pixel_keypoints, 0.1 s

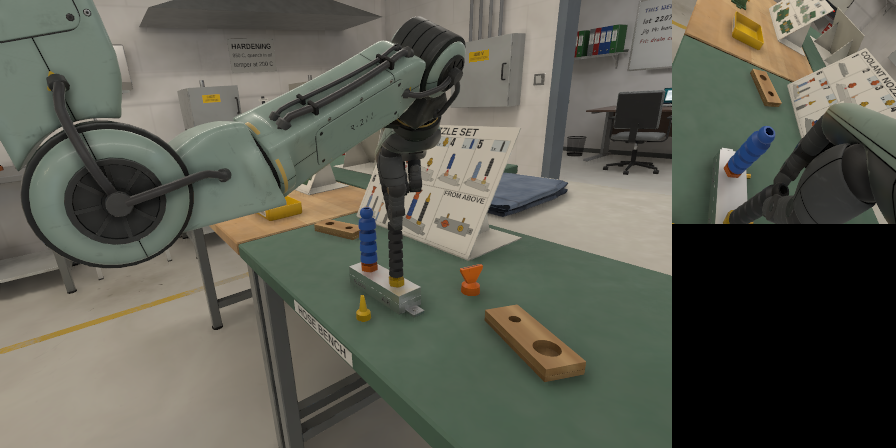R 99 -16 616, 9 93 36, -2 -36 93, 3, tips 22 41 149, 22 72 151, 8 54 75, -13 51 68. Camera 1200, -8 -94 -33

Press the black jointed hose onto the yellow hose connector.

R556391510559501512557495504t501519493i503479493m500500500r500500501
